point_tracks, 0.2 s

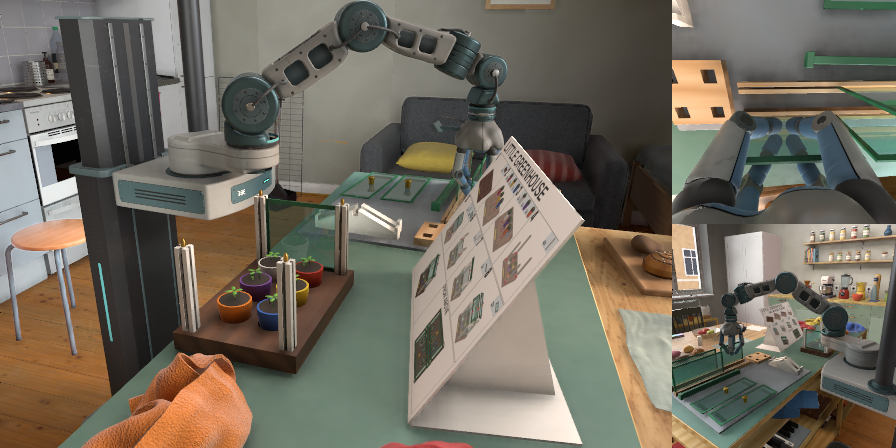R 320 -84 1230, 1 93 38, 91 -16 37, 15, tips 0 -17 157, 17 0 157, 0 17 157, -17 0 157. Base. Camera 1234, 1 -94 -35
0: (478.4, 135.4, 1.185)
1: (467.5, 187.8, 1.224)
2: (479.8, 185.7, 1.237)
3: (0.000, -0.017, 0.157)
4: (0.017, 0.000, 0.157)
5: (0.000, 0.017, 0.157)
6: (-0.017, 0.000, 0.157)
base: (0.000, 0.000, 0.000)

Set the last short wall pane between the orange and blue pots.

0: (478.4, 135.4, 1.185)
1: (468.8, 187.5, 1.225)
2: (478.5, 185.9, 1.235)
3: (0.000, -0.013, 0.157)
4: (0.013, 0.000, 0.157)
5: (0.000, 0.012, 0.157)
6: (-0.012, 0.000, 0.157)
